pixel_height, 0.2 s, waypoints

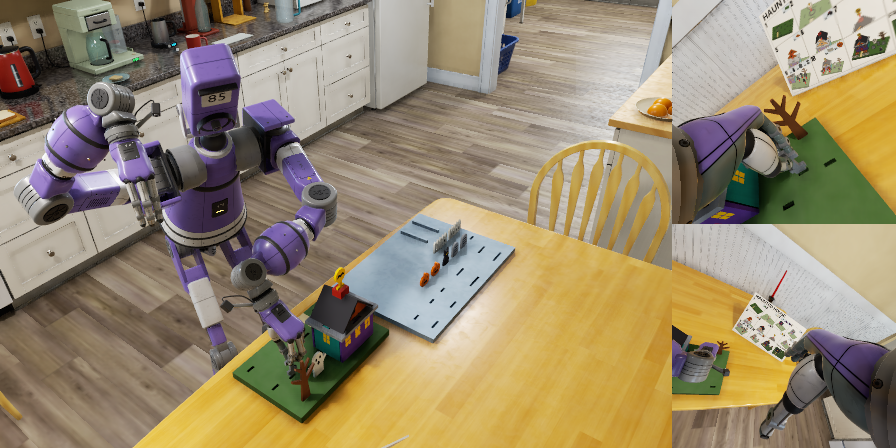R -415 615 1025, 0 100 0, 43 0 -90, 96, tips 15 -12 123, 21 106 124, 4 106 125, -13 107 122. L -164 1026 978, 7 100 -5, -78 8 63, 1, tips 14 -39 124, 23 -55 125, 6 -56 125, -11 -43 55. Base. Camera 1111, -3 55 83, 100 5 0

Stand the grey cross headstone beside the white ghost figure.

R150204497 L289357084499499500499t501488496i500506497m500505498r500500500 B500500500
